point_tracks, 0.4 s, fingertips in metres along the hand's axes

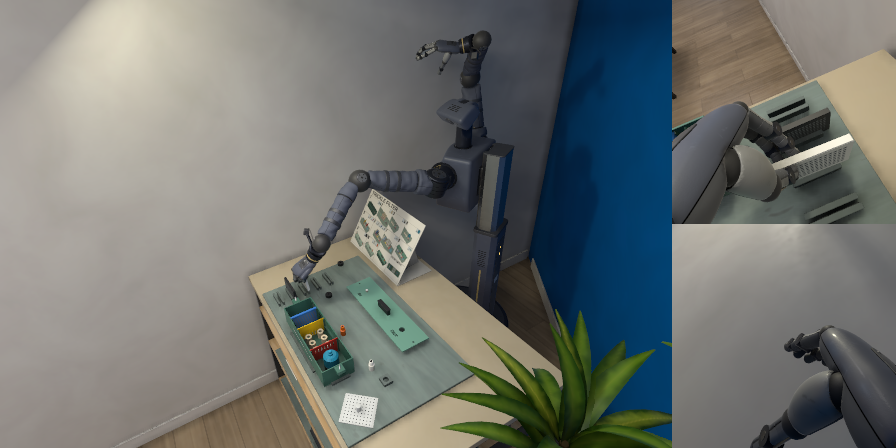R 398 -679 1733, -50 46 73, -85 -41 -33, 96, tips 15 -12 123, 21 106 124, 4 106 125, -13 107 122, -28 104 102. L -142 226 1742, 6 58 81, 86 -45 25, 4, tips 15 -36 124, 25 -55 126, 4 -56 125, -10 -41 57, -22 -41 52. Base. Camera 1219, -10 -84 -53
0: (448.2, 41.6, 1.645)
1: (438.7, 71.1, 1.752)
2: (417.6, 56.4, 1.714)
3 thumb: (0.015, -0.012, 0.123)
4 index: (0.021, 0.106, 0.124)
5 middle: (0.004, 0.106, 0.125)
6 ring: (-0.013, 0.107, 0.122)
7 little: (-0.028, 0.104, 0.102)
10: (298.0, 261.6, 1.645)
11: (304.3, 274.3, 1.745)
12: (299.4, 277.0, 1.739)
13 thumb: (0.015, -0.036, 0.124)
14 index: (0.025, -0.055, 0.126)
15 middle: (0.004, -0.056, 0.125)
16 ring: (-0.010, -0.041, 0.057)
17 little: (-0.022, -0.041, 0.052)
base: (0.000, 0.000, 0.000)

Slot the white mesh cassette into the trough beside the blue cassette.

0: (448.5, 41.6, 1.646)
1: (438.9, 71.0, 1.752)
2: (417.9, 56.3, 1.714)
10: (303.2, 258.6, 1.592)
11: (302.6, 273.6, 1.689)
12: (299.7, 276.8, 1.677)
13 thumb: (0.018, -0.064, 0.112)
14 index: (0.020, -0.040, 0.120)
15 middle: (0.005, -0.042, 0.118)
16 ring: (-0.011, -0.041, 0.057)
17 little: (-0.022, -0.042, 0.051)
